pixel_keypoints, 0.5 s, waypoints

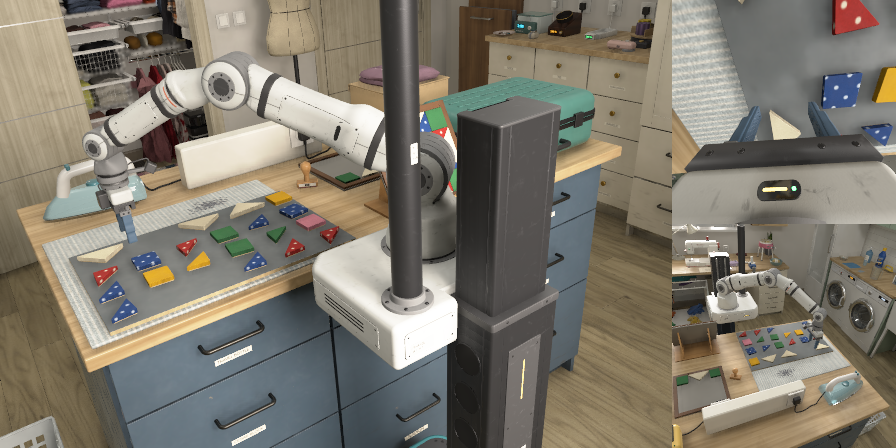R -497 18 1450, 9 89 44, 52 34 -79, 68. Base. Camera 683, -8 -89 -45

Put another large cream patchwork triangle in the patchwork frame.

R249452479258513480266533479 B501500500
